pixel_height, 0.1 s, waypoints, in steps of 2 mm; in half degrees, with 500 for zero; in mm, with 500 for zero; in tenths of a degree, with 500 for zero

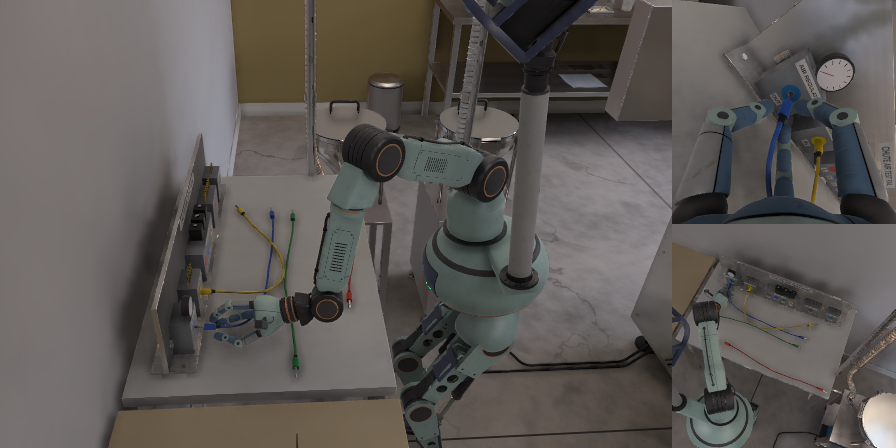R -243 953 977, -97 25 -7, -19 -49 85, 28, tips 0 -22 147, 19 11 147, -19 11 147. Base. Camera 1856, 1 57 82, 100 -2 0

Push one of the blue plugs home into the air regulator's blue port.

R219325451500500503498t500503500i498499500m503498500 B500500500
